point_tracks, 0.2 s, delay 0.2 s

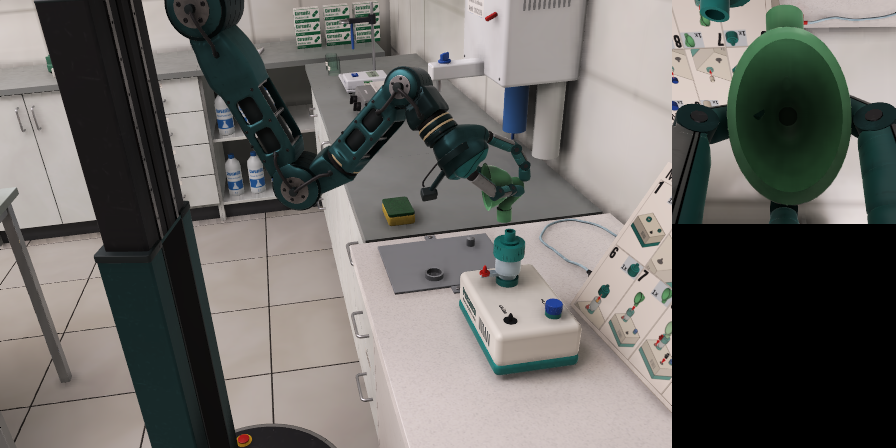R 303 -70 1021, 85 42 30, 18 -78 59, 17, tips 0 -15 152, 18 10 152, -12 7 152. Base. Camera 682, -7 -89 -46
0: (458.7, 148.3, 0.984)
1: (515.2, 189.3, 1.010)
2: (515.2, 173.1, 1.032)
3: (0.000, -0.015, 0.152)
4: (0.018, 0.010, 0.152)
5: (-0.012, 0.007, 0.152)
base: (0.000, 0.000, 0.000)

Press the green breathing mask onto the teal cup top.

0: (464.6, 149.0, 0.939)
1: (523.7, 188.7, 0.968)
2: (523.7, 178.3, 0.981)
3: (0.000, -0.001, 0.144)
4: (0.000, 0.000, 0.142)
5: (0.006, -0.003, 0.141)
